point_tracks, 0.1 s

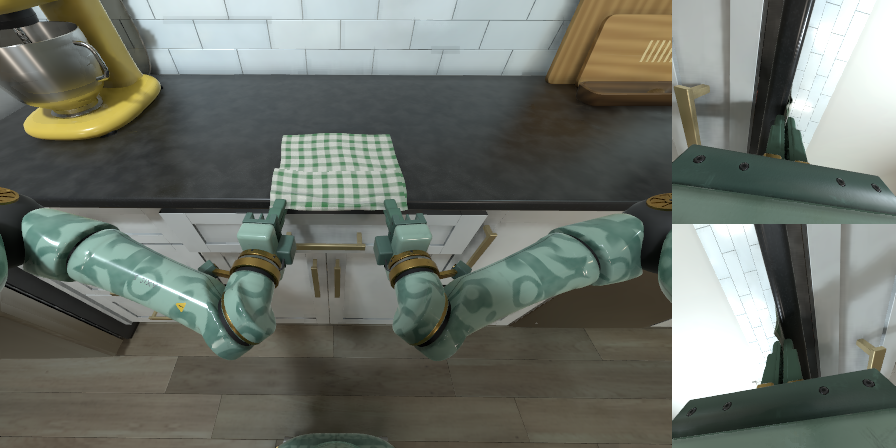R 99 -29 463, -9 -72 69, 0 69 72, 2. L -102 -30 463, 9 -71 70, -1 -70 -72, 2. Base. Head 0 50. Camera 504, 0 -64 -77
0: (407.8, 260.9, 0.380)
1: (390.0, 202.3, 0.455)
2: (388.2, 211.3, 0.471)
10: (259.6, 260.1, 0.380)
11: (278.1, 201.9, 0.455)
12: (280.1, 211.1, 0.471)
base: (0.000, 0.000, 0.000)
head: (0.000, 0.873)

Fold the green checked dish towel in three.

0: (409.5, 257.6, 0.372)
1: (390.4, 201.5, 0.452)
2: (388.8, 210.1, 0.466)
10: (258.0, 257.3, 0.372)
11: (277.8, 201.3, 0.452)
12: (279.5, 209.9, 0.466)
